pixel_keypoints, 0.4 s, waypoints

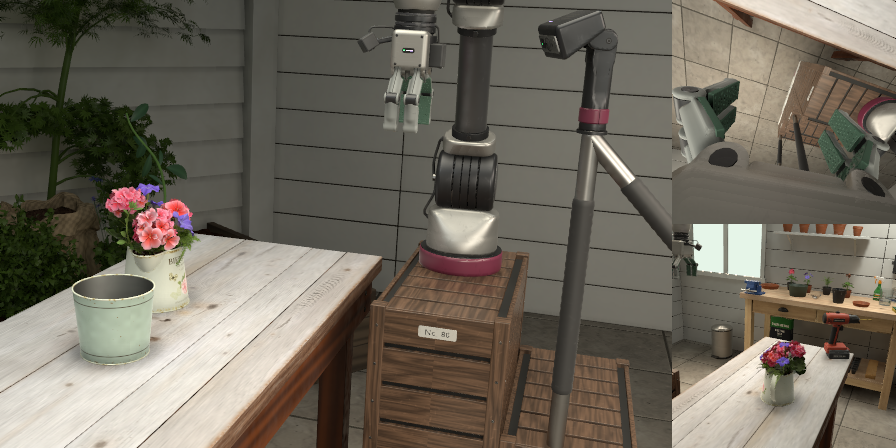R 113 -155 1317, -5 97 24, 27 -22 94, 107. Camera 563, 4 -97 -24

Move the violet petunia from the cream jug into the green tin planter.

R521256545506371546515359540
